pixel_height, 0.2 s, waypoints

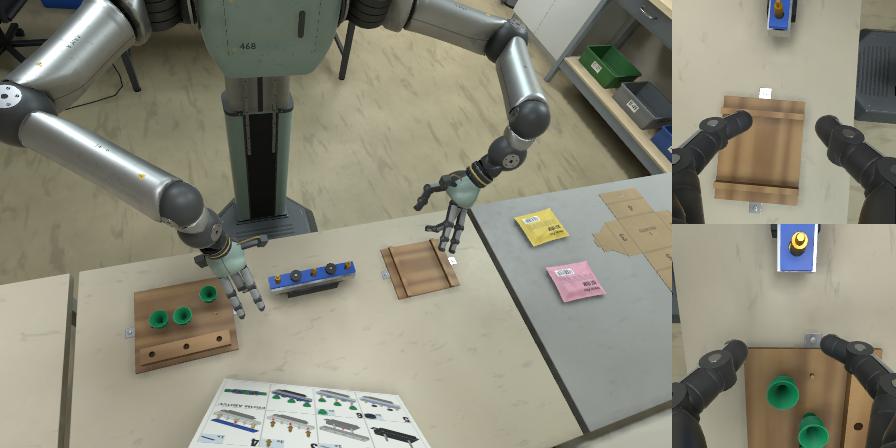R -96 837 370, 26 96 7, 35 -2 -94, 52, tips 0 -36 145, 23 102 129, 0 34 147, -23 103 129. L 338 738 506, -50 85 -20, -29 5 96, 46, tips 0 32 145, 23 -103 129, 0 -31 147, -23 -102 129. Base. Camera 972, 13 84 53, 99 -15 0

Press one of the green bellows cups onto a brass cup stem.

R234273129506527481501t500500500i500500500m500499500r500499500 L424215234500500500501t500501500i500501500m500499500r500500500 B500500500
